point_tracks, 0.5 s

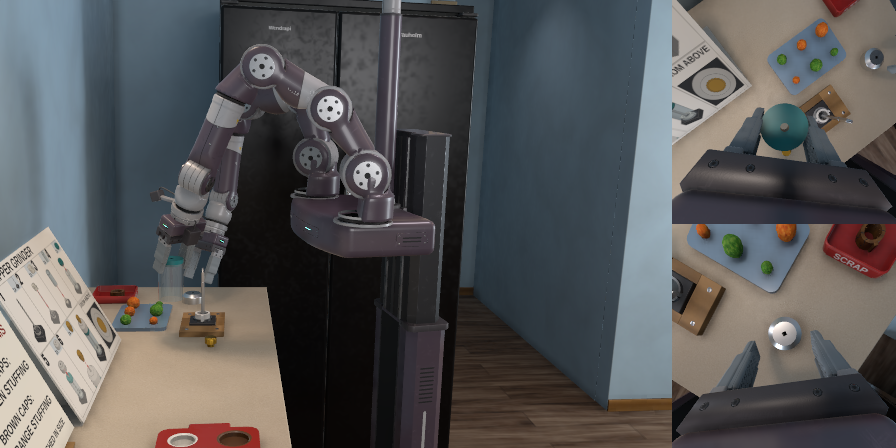R -375 142 1971, -29 95 -13, -74 -14 65, 72. L -374 90 1637, -34 85 40, 62 -11 77, 55. Base. Camera 1456, 4 -98 -18
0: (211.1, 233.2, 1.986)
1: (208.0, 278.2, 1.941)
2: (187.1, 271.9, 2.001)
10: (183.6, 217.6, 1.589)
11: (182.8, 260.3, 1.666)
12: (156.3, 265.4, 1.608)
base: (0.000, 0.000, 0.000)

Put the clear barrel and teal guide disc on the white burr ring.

0: (211.1, 233.2, 1.986)
1: (208.0, 278.2, 1.941)
2: (187.0, 271.9, 2.001)
10: (206.8, 180.6, 1.645)
11: (206.4, 223.6, 1.719)
12: (183.6, 226.2, 1.677)
